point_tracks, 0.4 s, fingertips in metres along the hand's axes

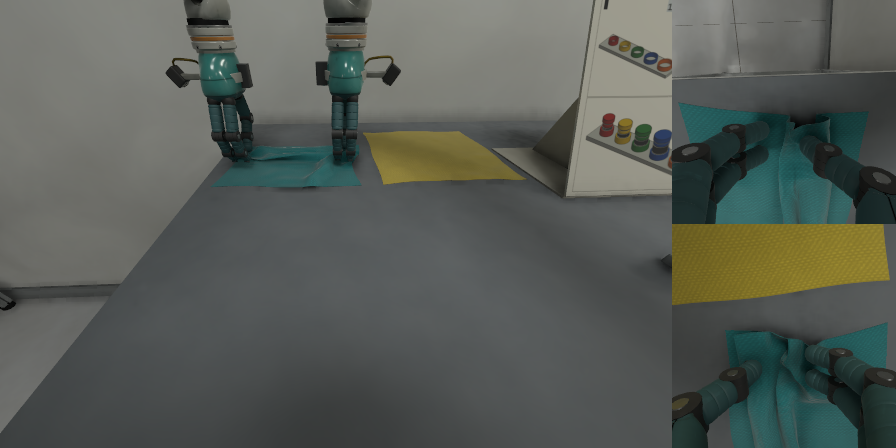R 16 -148 433, 1 75 66, -4 66 -75, 36, tips 0 -27 146, 12 26 147, -12 26 146. L -175 -142 430, 0 76 65, 4 -65 76, 25, tips 0 22 145, 12 -21 147, -12 -21 147. Base. Head 0 40. Camera 195, 0 -77 -64
0: (344.7, 69.9, 0.354)
1: (343.5, 139.8, 0.454)
2: (343.2, 151.5, 0.412)
3 thumb: (0.000, -0.027, 0.146)
4 index: (0.012, 0.026, 0.147)
5 middle: (-0.012, 0.026, 0.146)
10: (221.5, 72.2, 0.352)
11: (246.4, 143.3, 0.447)
12: (237.9, 152.8, 0.413)
13 thumb: (0.000, 0.022, 0.145)
14 index: (0.012, -0.021, 0.147)
15 middle: (-0.012, -0.021, 0.147)
base: (0.000, 0.000, 0.000)
head: (0.001, 0.699)

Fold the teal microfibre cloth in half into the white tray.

0: (344.6, 75.2, 0.359)
1: (343.4, 143.2, 0.459)
2: (343.1, 155.2, 0.416)
3 thumb: (0.000, -0.027, 0.145)
4 index: (0.012, 0.026, 0.146)
5 middle: (-0.012, 0.026, 0.147)
10: (222.5, 75.8, 0.355)
11: (247.1, 145.5, 0.450)
12: (238.6, 155.4, 0.416)
13 thumb: (0.000, 0.022, 0.146)
